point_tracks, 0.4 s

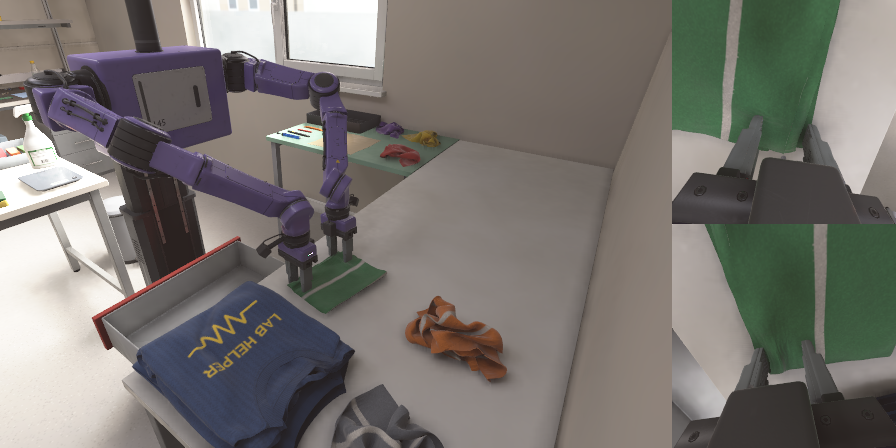R -93 149 968, 2 87 49, 72 32 -61, 41. L 12 86 1082, 6 89 45, -72 -27 64, 48. Base. Camera 1416, 0 -86 -50
0: (295.5, 241.4, 0.909)
1: (291.3, 275.9, 0.986)
2: (306.9, 285.8, 0.949)
10: (336.9, 215.2, 1.028)
11: (330.8, 248.9, 1.104)
12: (348.1, 256.5, 1.060)
base: (0.000, 0.000, 0.000)

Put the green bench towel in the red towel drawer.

0: (295.7, 242.3, 0.908)
1: (292.2, 277.3, 0.984)
2: (306.3, 286.2, 0.950)
10: (337.4, 215.8, 1.028)
11: (332.5, 249.9, 1.100)
12: (347.3, 256.5, 1.063)
